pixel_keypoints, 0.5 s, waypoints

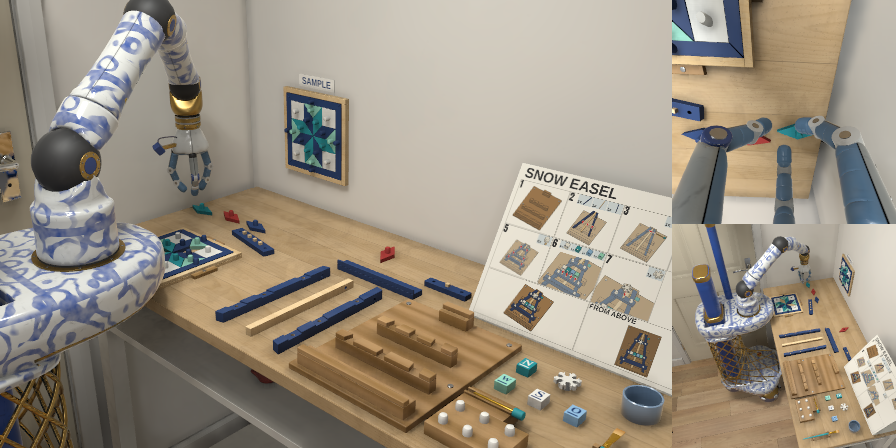R -348 -90 1860, 0 93 37, -32 -35 88, 32, tips 0 -24 146, 21 11 147, -21 12 146. Base. Camera 696, 0 -93 -37

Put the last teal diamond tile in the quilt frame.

R360379529364453527365441531t500499500i500500500m499500500 B500500500
